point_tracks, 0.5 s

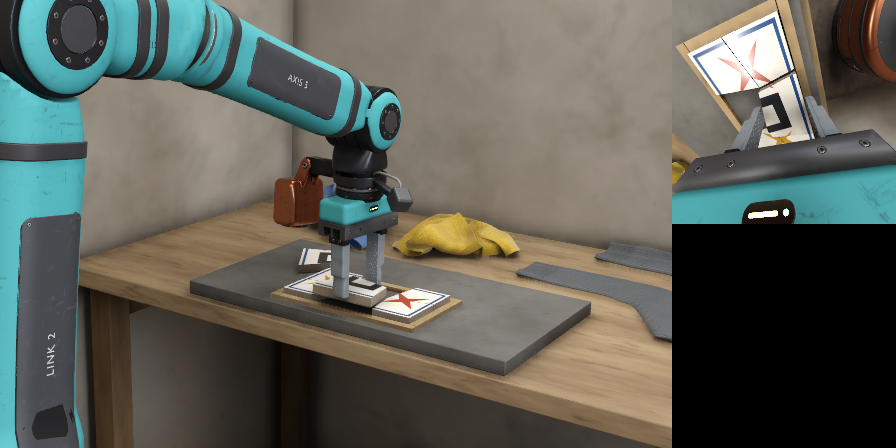R 29 78 1502, -2 96 27, -65 19 -73, 58. Camera 532, 2 -96 -27
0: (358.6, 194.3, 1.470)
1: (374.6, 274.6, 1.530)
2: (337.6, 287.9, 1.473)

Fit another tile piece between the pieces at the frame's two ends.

0: (358.0, 204.8, 1.473)
1: (371.7, 285.2, 1.531)
2: (339.4, 297.2, 1.481)
